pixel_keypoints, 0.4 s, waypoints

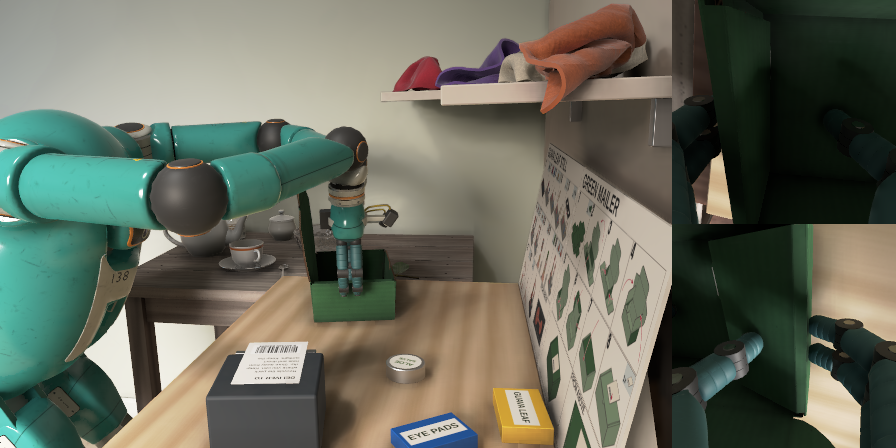R 25 98 1028, 4 93 38, 1 38 -93, 32, tips 0 -24 146, 12 24 147, -12 25 147. L 33 106 1213, 4 96 29, -1 29 -96, 58, tips 0 38 145, 12 -38 146, -12 -38 146. Base. Camera 1192, -4 -98 -21

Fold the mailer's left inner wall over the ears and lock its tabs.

R511507529513601506513613509t500499500i500498500m500497499 L514500500515596499515571506t500509501i500500500m500500500 B500500500
